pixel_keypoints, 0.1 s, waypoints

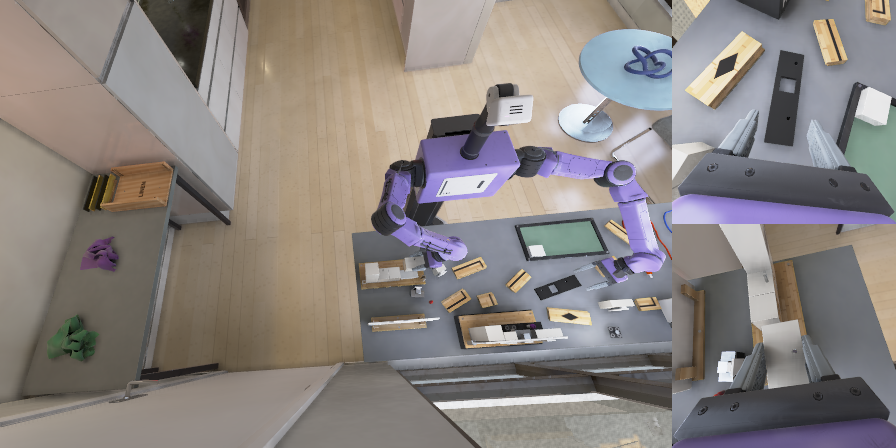R 347 170 1230, -52 37 78, -7 -92 39, 49. L 1050 234 1179, -48 50 72, -31 -87 39, 69. Base. Camera 1347, -9 -38 -92

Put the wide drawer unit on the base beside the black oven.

R597546512577567514575548509 L779563500738566500752596500 B500500500
